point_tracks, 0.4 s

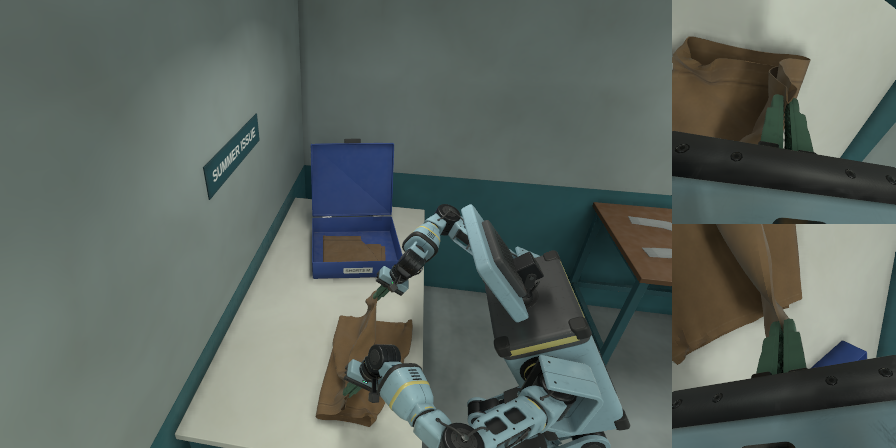R 153 268 1612, -52 66 54, -84 -51 -18, 2. L 38 519 1342, -48 69 55, -87 -47 -17, 4. Base. Camera 1292, 1 -84 -55
0: (395.4, 276.0, 1.547)
1: (378.8, 296.7, 1.614)
2: (373.8, 293.8, 1.610)
10: (367.3, 371.6, 1.276)
11: (343.8, 389.5, 1.340)
12: (350.6, 392.7, 1.344)
base: (0.000, 0.000, 0.000)

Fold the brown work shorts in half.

0: (402.1, 282.0, 1.558)
1: (385.3, 302.3, 1.625)
2: (380.4, 299.6, 1.621)
10: (372.2, 375.4, 1.283)
11: (349.0, 393.2, 1.347)
12: (355.0, 395.9, 1.350)
